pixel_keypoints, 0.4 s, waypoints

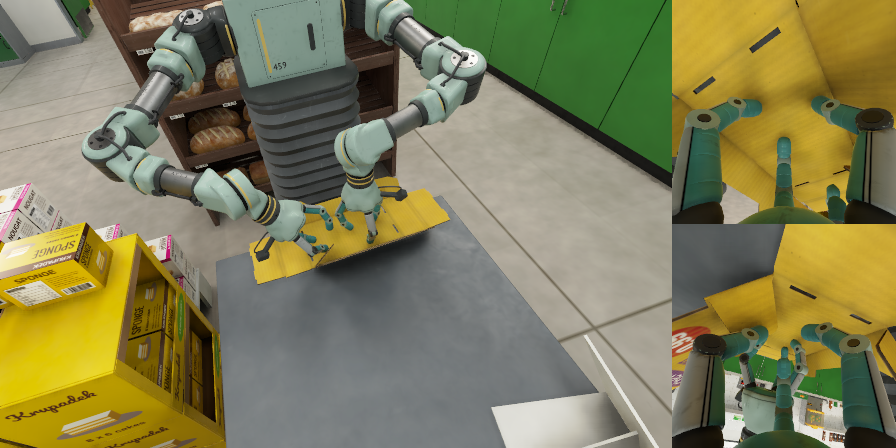R -36 32 779, 64 36 67, -23 -74 63, 43, tips 0 -28 146, 26 15 147, -27 15 147. L 70 8 841, 11 69 72, 30 67 -68, 58, tips 0 42 145, 30 -18 144, -29 -17 144. Base. Camera 640, -10 -68 -73

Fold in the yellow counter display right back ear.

R438482496478533497475495498t500498501i500500500m500500500 L525454514533526508520488519t500503501i508496503m491495503 B500500500
